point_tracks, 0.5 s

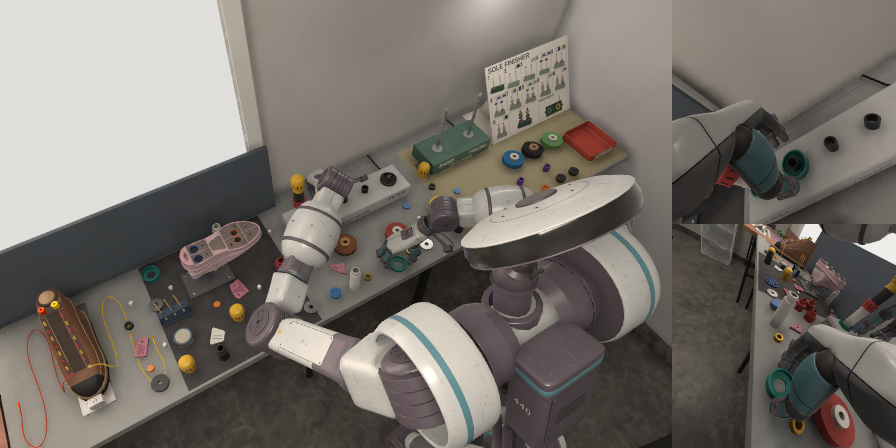R 203 122 1612, -1 58 82, -100 5 -4, 52, tips 21 20 154, 33 92 155, 9 92 155. L -44 -78 1639, 0 57 82, 52 70 -49, 66, tips 21 -14 153, 34 -101 155, 9 -101 155. Base. Camera 1403, 1 -58 -81
0: (401.5, 240.3, 1.514)
1: (408.1, 259.9, 1.614)
2: (386.3, 261.1, 1.611)
3: (0.021, 0.020, 0.154)
4: (0.033, 0.092, 0.155)
5: (0.009, 0.092, 0.155)
10: (321.0, 176.0, 1.541)
11: (328.4, 208.4, 1.618)
12: (315.3, 190.7, 1.660)
13: (0.021, -0.014, 0.153)
14: (0.034, -0.101, 0.155)
15: (0.009, -0.101, 0.155)
base: (0.000, 0.000, 0.000)

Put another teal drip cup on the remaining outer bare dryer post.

0: (401.5, 240.4, 1.514)
1: (405.6, 260.2, 1.613)
2: (389.1, 261.1, 1.611)
3: (0.023, 0.045, 0.149)
4: (0.033, 0.080, 0.152)
5: (0.009, 0.080, 0.151)
10: (333.9, 189.3, 1.449)
11: (342.9, 221.5, 1.530)
12: (325.5, 204.6, 1.567)
13: (0.021, -0.016, 0.153)
14: (0.034, -0.102, 0.155)
